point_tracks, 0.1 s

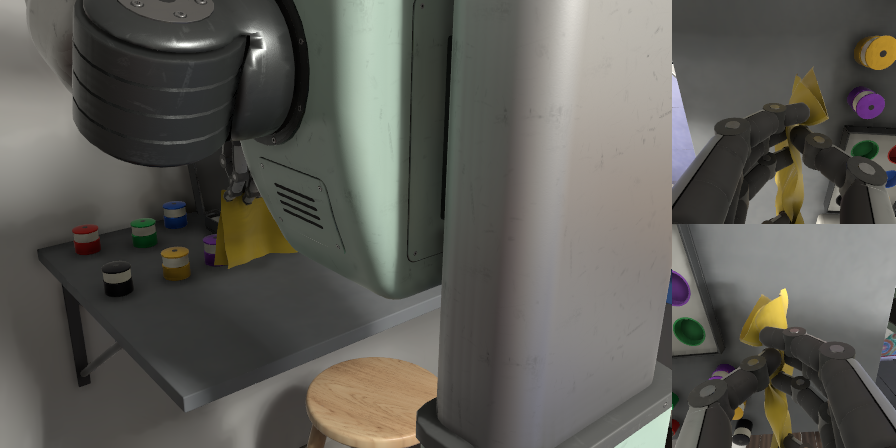R -18 -79 1104, 1 94 35, 60 28 -75, 0, tips 0 -11 145, 23 -9 141, 0 6 148, -23 -6 144. L -131 -46 1023, 1 94 35, -60 -27 75, 0, tips 0 14 143, 23 10 141, 0 -3 148, -23 5 144. Base. Camera 479, -1 -94 -35
0: (322.7, 96.6, 1.062)
1: (320.0, 171.5, 1.112)
2: (327.4, 174.4, 1.097)
3: (0.000, -0.011, 0.145)
4: (0.023, -0.009, 0.141)
5: (0.000, 0.006, 0.148)
6: (-0.023, -0.006, 0.144)
10: (240.1, 109.4, 0.981)
11: (241.8, 189.7, 1.030)
12: (248.7, 193.0, 1.015)
13: (0.000, 0.014, 0.143)
14: (0.023, 0.010, 0.141)
15: (0.000, -0.003, 0.148)
16: (-0.023, 0.005, 0.144)
base: (0.000, 0.000, 0.000)

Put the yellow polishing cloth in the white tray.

0: (322.1, 96.6, 1.061)
1: (319.4, 171.5, 1.111)
2: (326.9, 174.4, 1.096)
3: (0.000, 0.011, 0.132)
4: (0.023, -0.011, 0.140)
5: (0.000, -0.012, 0.140)
6: (-0.023, -0.012, 0.140)
10: (239.0, 109.9, 0.980)
11: (240.7, 190.2, 1.030)
12: (247.8, 193.6, 1.014)
13: (0.000, -0.005, 0.133)
14: (0.023, 0.011, 0.140)
15: (0.000, 0.012, 0.140)
16: (-0.023, 0.012, 0.141)
base: (0.000, -0.013, 0.000)
